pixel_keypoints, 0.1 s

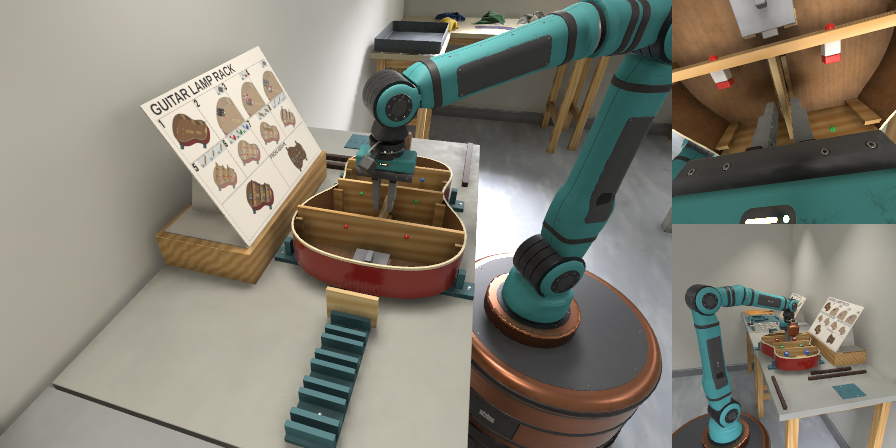R 99 -42 823, 2 80 60, -96 -17 25, 18. Camera 549, -2 -80 -60

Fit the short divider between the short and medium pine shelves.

R549365453555450457536447455
